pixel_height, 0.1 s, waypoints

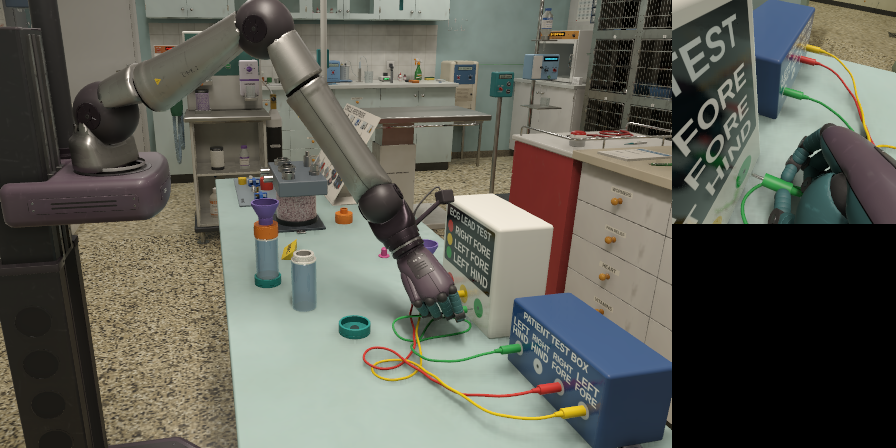R 208 455 879, 44 87 21, 22 12 -97, 1, tips 17 35 106, 18 56 108, 7 45 62, -10 43 56, -22 42 50. Base. Camera 486, 0 31 95, 100 0 0

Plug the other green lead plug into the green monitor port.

R460313031500501499500t502511494i503488492m500500500r500500500l501499500 B500500500
